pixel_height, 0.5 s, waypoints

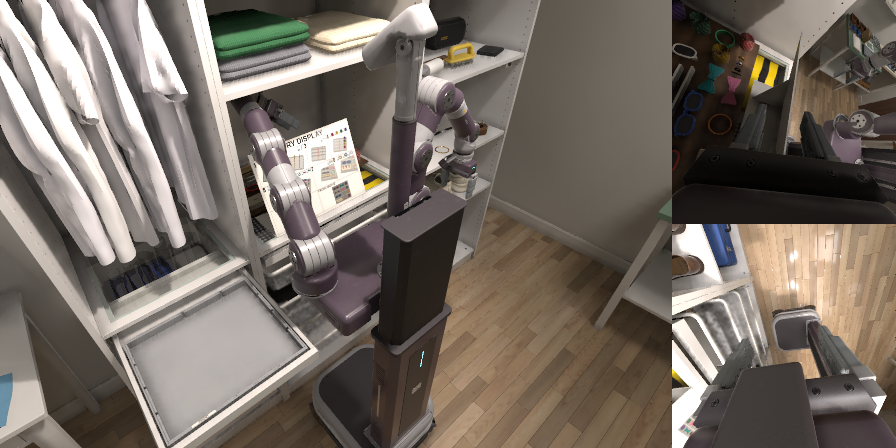R 408 804 1180, 0 100 -1, 67 -1 -74, 94. L -175 576 1268, 70 66 27, 61 -36 -71, 49. Base. Camera 959, -2 63 78, 100 4 0

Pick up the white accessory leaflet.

R455188154 L295133355499504500500 B500500500
